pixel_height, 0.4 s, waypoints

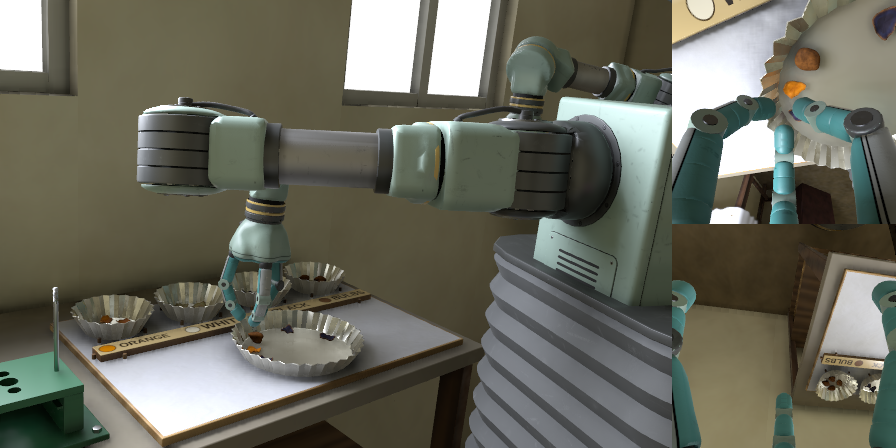R 346 209 1183, 0 100 0, -95 0 -32, 142, tips 0 -82 147, 71 41 147, -71 41 147. L -96 388 947, -6 100 -5, 62 8 78, 18, tips 0 17 147, 14 -8 147, -15 -8 146. Base. Camera 468, 2 24 97, 100 -9 0

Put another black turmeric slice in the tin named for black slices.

R511194258 L267321079502506496501t500500500i500500500m500500500 B500500500
